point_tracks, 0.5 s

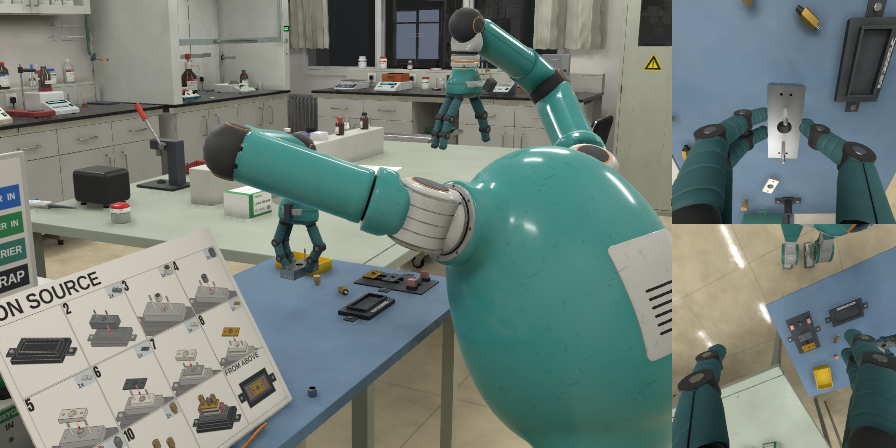R 271 -182 1662, 1 97 24, -77 16 -62, 126, tips 0 -75 146, 12 74 147, -12 74 147. L -76 81 1612, 0 97 24, 83 13 -54, 31, tips 0 25 145, 12 -23 146, -12 -23 146. Base. Camera 567, -1 -97 -24
0: (463.7, 80.4, 1.633)
1: (484.3, 134.4, 1.707)
2: (438.5, 140.8, 1.616)
3: (0.000, -0.075, 0.146)
4: (0.012, 0.074, 0.147)
5: (-0.012, 0.074, 0.147)
10: (297.5, 205.8, 1.583)
11: (308.4, 264.3, 1.598)
12: (288.7, 260.4, 1.626)
13: (0.000, 0.025, 0.145)
14: (0.012, -0.023, 0.146)
15: (-0.012, -0.023, 0.146)
base: (0.000, 0.000, 0.000)

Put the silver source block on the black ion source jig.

0: (464.0, 80.3, 1.633)
1: (484.4, 134.3, 1.707)
2: (438.7, 140.7, 1.616)
10: (353.4, 208.5, 1.572)
11: (361.2, 266.7, 1.593)
12: (346.0, 264.1, 1.611)
13: (0.000, 0.008, 0.139)
14: (0.012, -0.010, 0.142)
15: (-0.012, -0.010, 0.142)
